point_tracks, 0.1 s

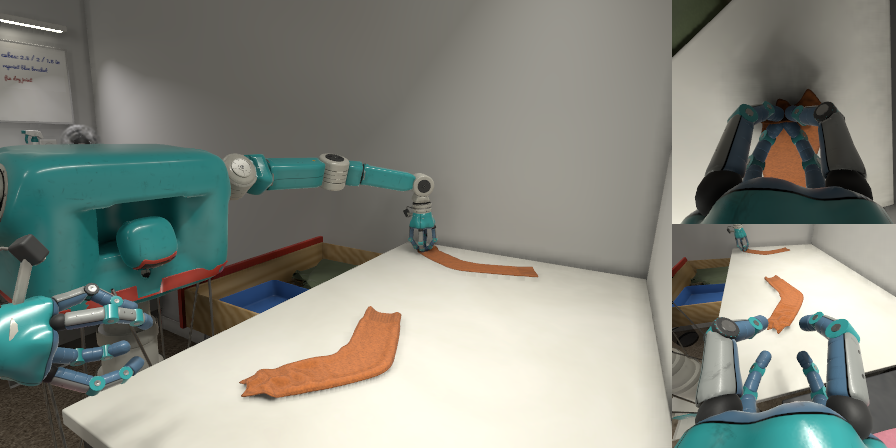R -230 124 466, 70 14 70, 33 80 -49, 50, tips 0 -32 123, 31 0 123, 0 31 123, -31 0 124. L 287 82 1377, 8 97 25, 35 -26 90, 7, tips 0 11 120, 10 0 120, 0 -10 120, -8 0 119. Base. Camera 1177, 2 -98 -21
0: (-10.0, 340.0, 0.382)
1: (125.2, 306.2, 0.483)
2: (130.5, 365.0, 0.448)
3: (0.000, -0.032, 0.123)
4: (0.031, 0.000, 0.123)
5: (0.000, 0.031, 0.123)
6: (-0.031, 0.000, 0.124)
10: (421.1, 212.4, 1.347)
11: (423.0, 246.6, 1.389)
12: (421.6, 249.2, 1.365)
13: (0.000, 0.011, 0.120)
14: (0.010, 0.000, 0.120)
15: (0.000, -0.010, 0.120)
16: (-0.008, 0.000, 0.119)
base: (0.000, 0.000, 0.000)

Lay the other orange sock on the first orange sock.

0: (-10.0, 340.1, 0.382)
1: (125.2, 306.2, 0.483)
2: (130.5, 365.0, 0.448)
6: (-0.031, 0.000, 0.123)
10: (421.2, 210.5, 1.338)
11: (423.3, 245.2, 1.377)
12: (422.4, 247.2, 1.359)
13: (0.000, 0.002, 0.115)
14: (-0.006, 0.000, 0.110)
15: (0.000, 0.005, 0.111)
16: (0.005, 0.000, 0.111)
